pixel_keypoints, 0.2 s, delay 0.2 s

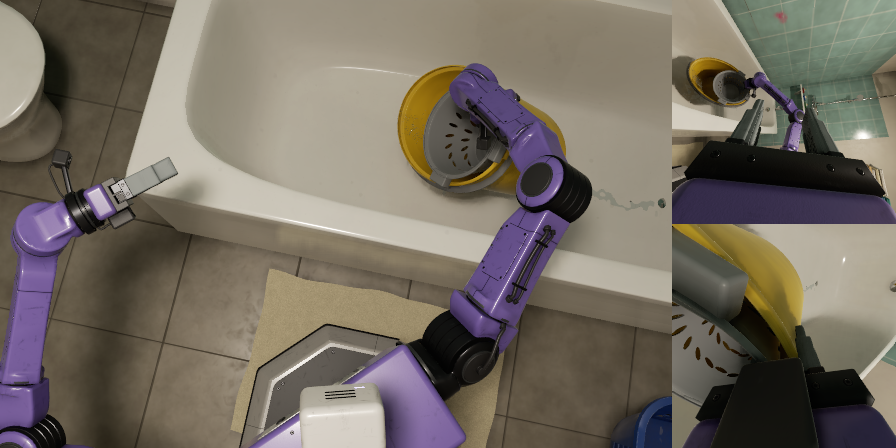R 390 -221 1408, 58 22 79, 82 -15 -56, 33. L -265 -86 993, 86 -48 18, 24 6 -97, 55. Camera 1715, 1 -21 -98

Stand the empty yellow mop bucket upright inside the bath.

R656317501654352505664350521 L261472500331417499332418500
